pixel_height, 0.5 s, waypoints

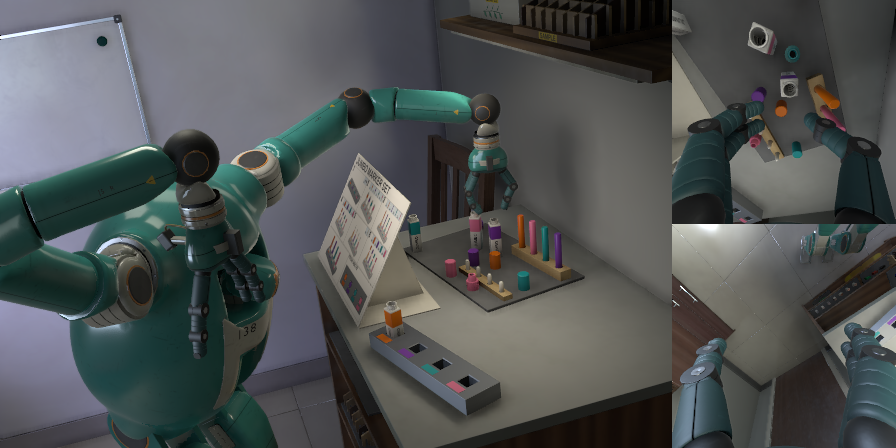R -222 486 920, 0 100 0, 38 0 93, 126, tips 0 -75 146, 12 74 147, -12 74 147. L 276 679 1682, 0 100 0, 100 0 -6, 44, tips 0 31 145, 12 -30 147, -12 -30 147. Base. Camera 832, -5 37 93, 99 14 0

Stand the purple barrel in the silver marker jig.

L492208134501494500499t500499500i500500500m500500500 B500500500
